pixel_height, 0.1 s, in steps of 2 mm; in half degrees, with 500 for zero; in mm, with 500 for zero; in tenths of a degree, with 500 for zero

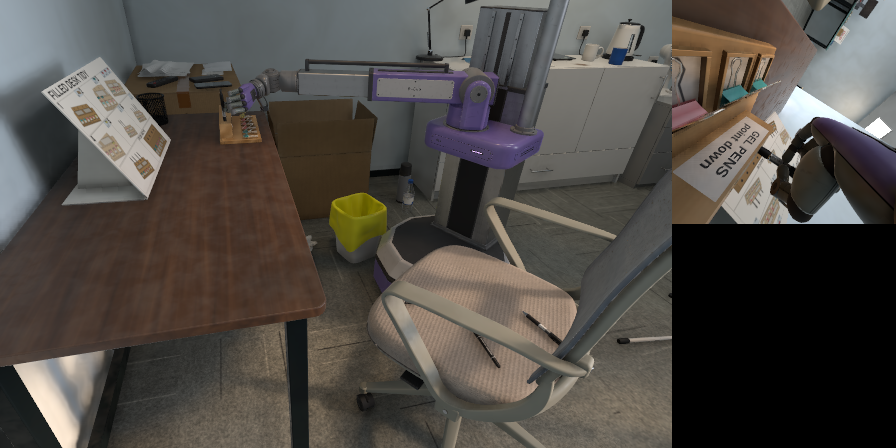R -367 375 1310, -93 20 -32, 34 5 -94, 0, tips 18 37 104, 19 56 104, 7 32 73, -8 29 66, -17 31 59. Base. Camera 1229, 1 52 85, 100 -3 0

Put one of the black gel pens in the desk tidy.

R220110424t500504497i500496498m500500500r500500498l501500501 B500500500
